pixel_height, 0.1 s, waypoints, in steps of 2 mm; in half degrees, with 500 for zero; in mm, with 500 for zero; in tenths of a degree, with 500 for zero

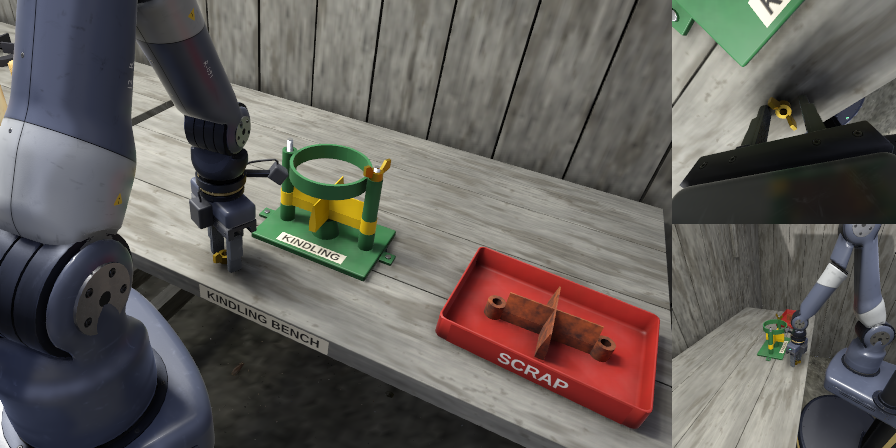R -129 529 608, 0 100 0, 63 0 -77, 43. Base. Camera 1322, 5 60 80, 100 -8 0

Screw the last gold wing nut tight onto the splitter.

R225253396500500500457 B500500500
